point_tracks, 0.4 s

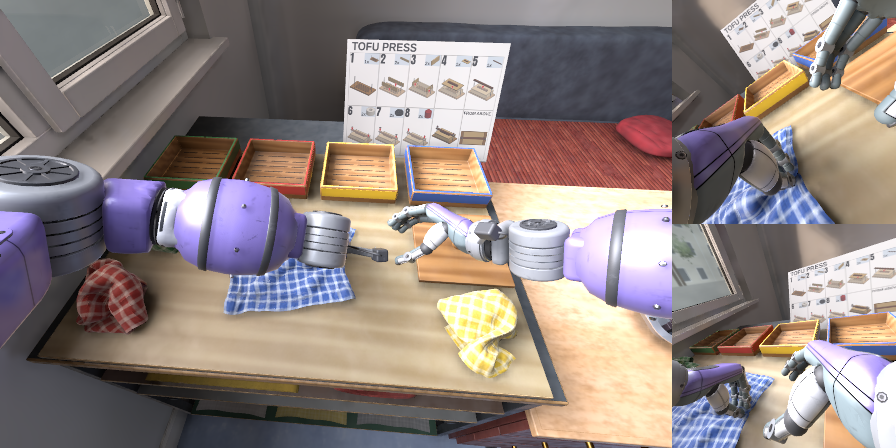R 119 30 554, -74 43 51, 0 -77 64, 70, tips 15 4 124, 21 89 126, 4 89 126, -13 89 122. L 4 68 613, 1 65 76, -4 76 -64, 0, tips 15 -34 125, 21 -49 125, 4 -49 126, -12 -47 122. Base. Head 0 50. Camera 540, 0 -64 -77
0: (458.2, 210.5, 0.492)
1: (401.0, 259.1, 0.525)
2: (394.5, 221.0, 0.583)
3: (0.015, 0.004, 0.124)
4: (0.021, 0.089, 0.126)
5: (0.004, 0.089, 0.126)
6: (-0.013, 0.089, 0.122)
10: (336.6, 217.5, 0.521)
11: (336.5, 259.2, 0.606)
12: (336.9, 251.2, 0.619)
13: (0.015, -0.034, 0.125)
14: (0.021, -0.049, 0.125)
15: (0.004, -0.049, 0.126)
16: (-0.012, -0.047, 0.122)
base: (0.000, 0.000, 0.000)
head: (0.002, 0.872)

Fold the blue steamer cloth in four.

0: (458.1, 210.3, 0.492)
1: (400.9, 259.0, 0.525)
2: (394.4, 220.9, 0.583)
5: (0.004, 0.090, 0.126)
6: (-0.013, 0.090, 0.122)
10: (336.6, 218.5, 0.523)
11: (336.5, 259.9, 0.608)
12: (336.8, 252.0, 0.621)
13: (0.021, -0.079, 0.101)
14: (0.019, -0.029, 0.114)
15: (0.005, -0.038, 0.119)
head: (0.001, 0.872)
